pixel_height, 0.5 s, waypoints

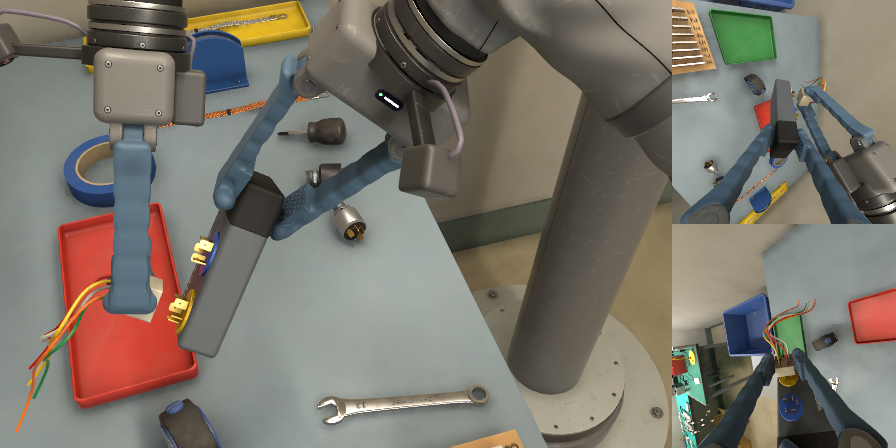R -153 419 322, -10 82 -57, -23 54 81, 27. L -62 385 369, -64 77 1, -77 -64 7, 30. Camera 685, -1 74 67, 100 2 0

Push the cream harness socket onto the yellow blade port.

R143288259500501501486 L259198300500500500485
